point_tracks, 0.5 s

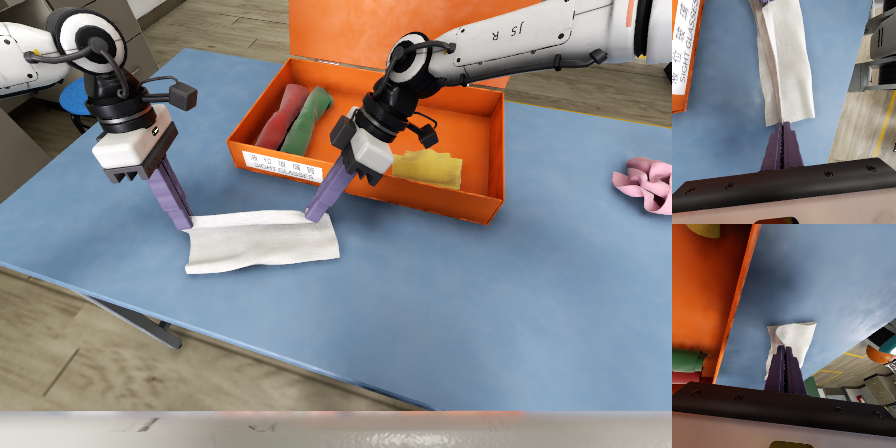R -36 -20 520, -53 67 52, 9 65 -75, 2. L -249 -7 513, 9 74 67, 9 66 -75, 2. Base. Head 0 55. Camera 461, 0 -57 -82
0: (353.8, 154.1, 0.458)
1: (313.1, 206.7, 0.528)
2: (313.5, 215.0, 0.512)
10: (147.7, 153.6, 0.433)
11: (181.4, 223.1, 0.505)
12: (185.0, 214.4, 0.522)
base: (0.000, 0.000, 0.000)
head: (-0.001, 0.959)

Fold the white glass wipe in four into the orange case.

0: (350.4, 158.9, 0.478)
1: (313.2, 210.5, 0.548)
2: (313.6, 217.9, 0.532)
10: (156.3, 158.8, 0.455)
11: (186.8, 225.2, 0.526)
12: (190.0, 217.6, 0.541)
